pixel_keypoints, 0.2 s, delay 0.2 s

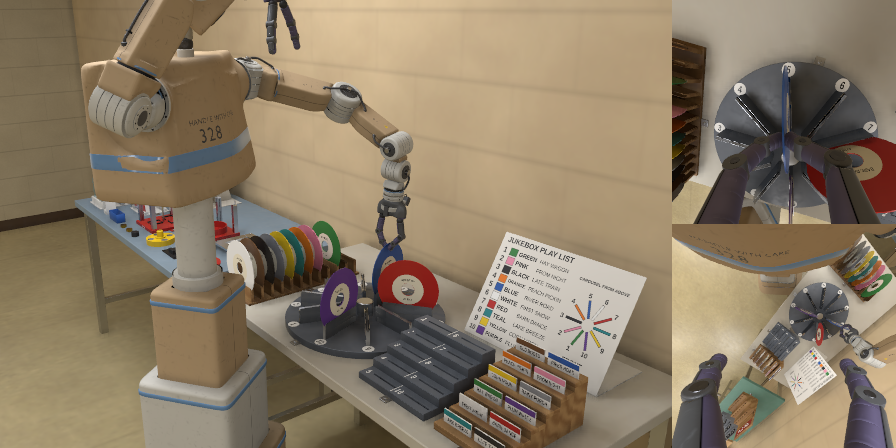R -114 -400 1522, 15 95 27, 30 -30 90, 126, tips 0 -74 146, 0 74 147. L 156 64 2018, -6 93 36, 81 26 -53, 0, tips 0 7 145, 0 -5 146. Base. Camera 880, -1 -95 -31

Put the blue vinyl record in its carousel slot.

R439151500 L555475500554533500548530500t500502500i500498500 B500500500
